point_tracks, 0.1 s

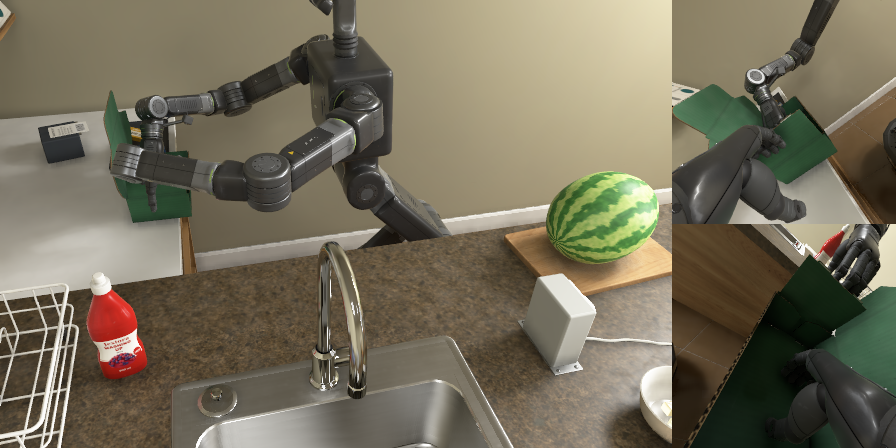R -509 -110 1642, -3 81 59, 6 59 -81, 61, tips 15 8 124, 21 86 125, 3 83 125, -12 85 122, -27 87 109. L -457 -77 1415, -7 67 74, 21 73 -65, 79, tips 15 0 124, 21 -94 125, 4 -94 126, -13 -95 122, -28 -96 107. Base. Camera 1740, 2 -81 -59
0: (153.0, 148.5, 1.571)
1: (162.3, 177.8, 1.674)
2: (157.0, 192.7, 1.609)
3: (0.015, 0.008, 0.124)
4: (0.021, 0.086, 0.125)
5: (0.003, 0.083, 0.125)
6: (-0.012, 0.085, 0.122)
7: (-0.027, 0.087, 0.109)
10: (143.7, 156.1, 1.326)
11: (152.4, 206.5, 1.383)
12: (152.5, 178.9, 1.447)
13: (0.015, 0.000, 0.124)
14: (0.021, -0.094, 0.125)
15: (0.004, -0.094, 0.126)
16: (-0.013, -0.095, 0.122)
17: (-0.028, -0.096, 0.107)
base: (0.000, 0.000, 0.000)

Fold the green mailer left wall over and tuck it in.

0: (154.3, 153.2, 1.581)
1: (164.0, 181.4, 1.685)
2: (159.1, 196.5, 1.622)
3: (0.015, 0.010, 0.124)
4: (0.021, 0.083, 0.125)
5: (0.004, 0.083, 0.126)
7: (-0.028, 0.086, 0.109)
10: (143.2, 155.1, 1.329)
11: (152.0, 205.6, 1.386)
12: (151.9, 177.4, 1.450)
15: (0.004, -0.095, 0.125)
17: (-0.028, -0.096, 0.106)
